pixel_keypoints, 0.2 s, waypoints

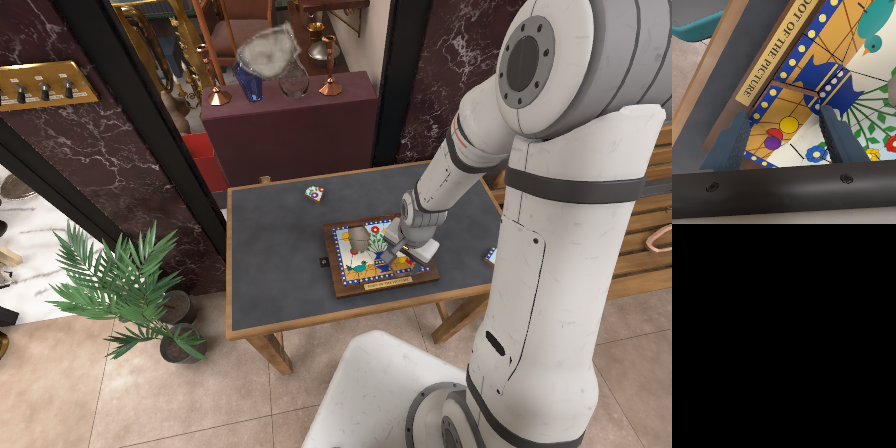R 164 92 763, 1 55 84, -77 -53 35, 61. Base. Head 26 57. Camera 739, 0 -55 -84

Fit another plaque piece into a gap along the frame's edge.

R574519507577568508553543505 B500500500 E499500
